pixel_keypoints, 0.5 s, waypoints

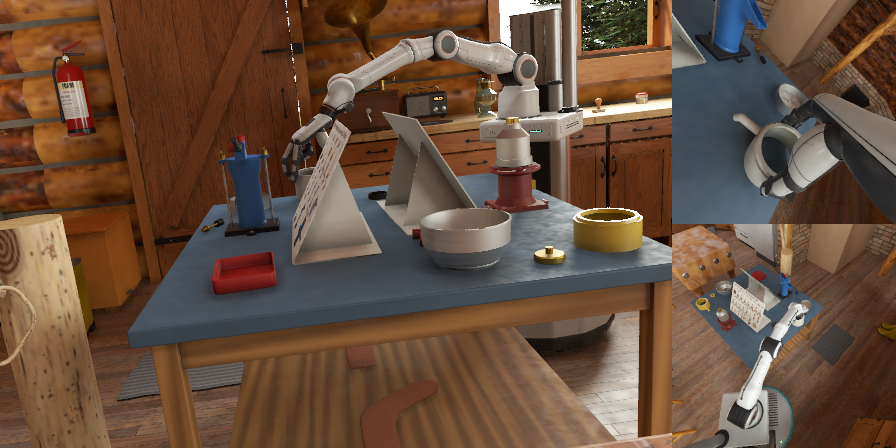R -76 -165 1933, 11 97 24, -94 17 -28, 118, tips 22 -3 177, 34 138 180, 9 134 178, -14 58 81, -31 58 74. Base. Camera 1097, -11 -97 -23

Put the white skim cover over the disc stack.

R471353496493404494457412497t500513502i499501499m500492500r499502498l500500499 B500500500
